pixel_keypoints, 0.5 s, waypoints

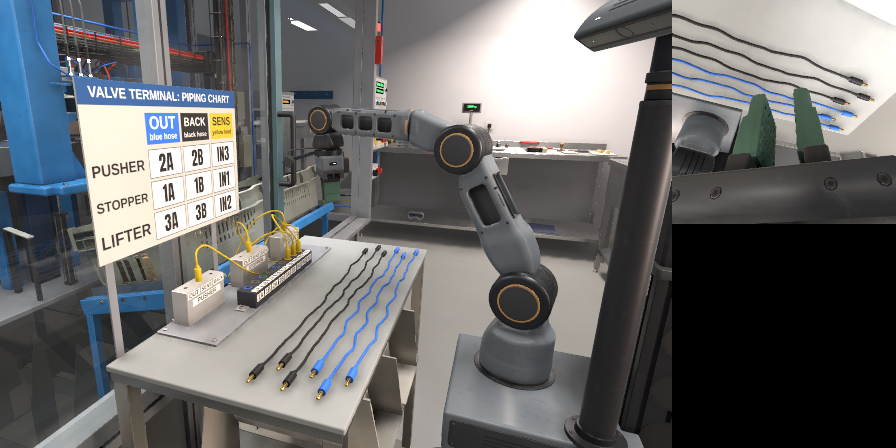R -13 -71 1061, 5 96 27, -21 -25 94, 19. Base. Camera 408, 1 -97 -26

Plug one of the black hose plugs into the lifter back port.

R492401521512464547503459539 B500500500
